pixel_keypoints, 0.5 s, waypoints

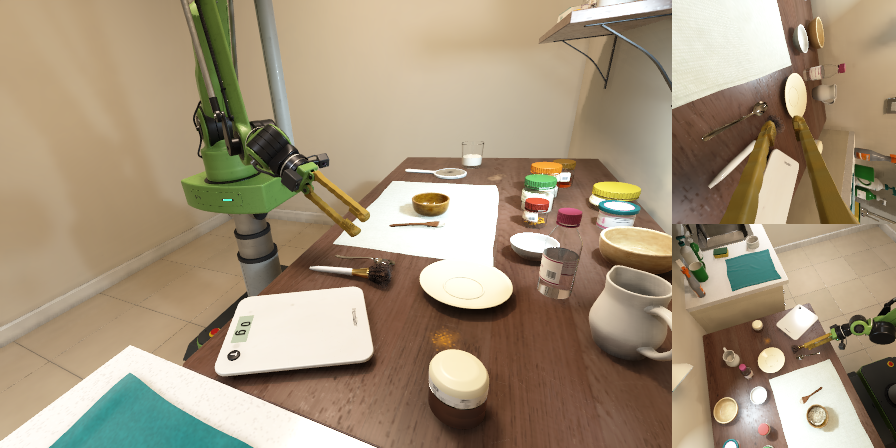R 41 -4 642, 73 63 -26, 38 -69 -62, 26. Camera 357, -10 -91 -40

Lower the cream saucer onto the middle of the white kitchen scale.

R551459524581532484589510474
